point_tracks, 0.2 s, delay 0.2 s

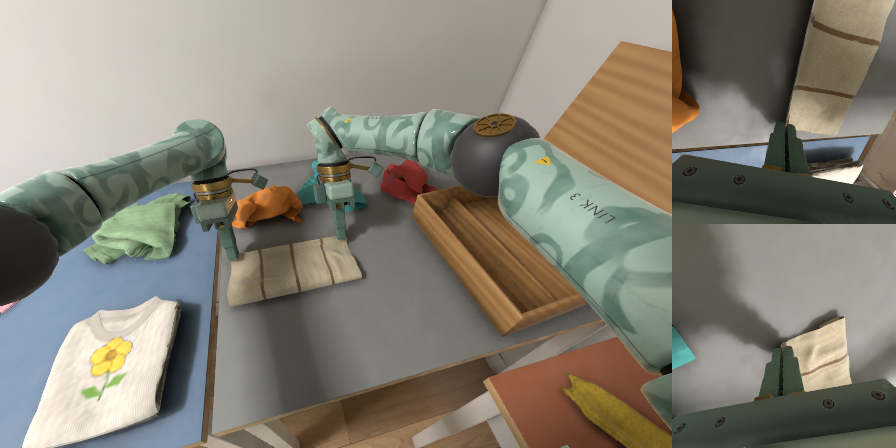R 10 19 585, 10 92 38, 21 36 -91, 2. L -212 58 543, 11 92 38, 21 36 -91, 2. Base. Head -14 46. Camera 457, 0 -70 -72
0: (334.2, 178.0, 0.539)
1: (338.5, 229.8, 0.594)
2: (340.7, 233.6, 0.575)
10: (215.0, 195.1, 0.497)
11: (230.5, 253.8, 0.533)
12: (232.1, 249.0, 0.553)
base: (0.000, 0.000, 0.000)
head: (-0.251, 0.798)

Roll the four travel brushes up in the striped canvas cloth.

0: (334.7, 180.0, 0.538)
1: (337.6, 228.9, 0.606)
2: (341.5, 236.2, 0.573)
10: (215.1, 197.4, 0.497)
11: (230.4, 256.7, 0.532)
12: (232.7, 248.0, 0.564)
head: (-0.248, 0.799)
